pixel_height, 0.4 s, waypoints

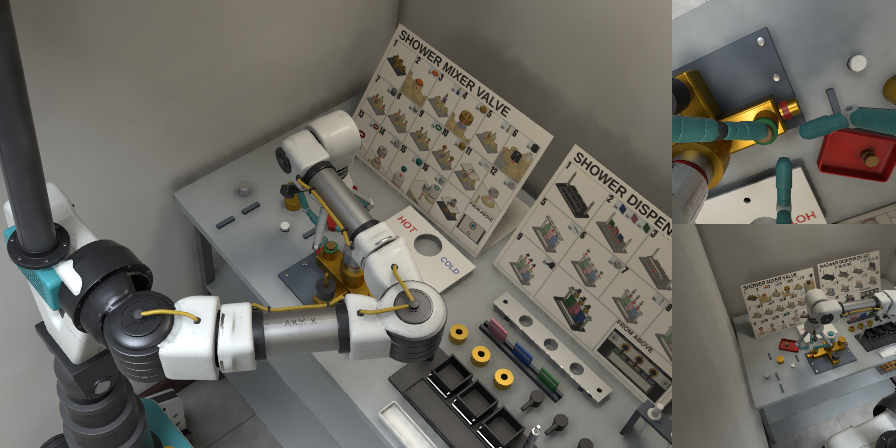R 42 1350 1016, 0 100 1, 25 -1 97, 32, tips 0 -22 167, 19 11 167, -20 11 167. Camera 1417, 3 79 62, 100 -4 0

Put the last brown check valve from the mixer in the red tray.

R331247064499514500499t500500501i500500501m500500501
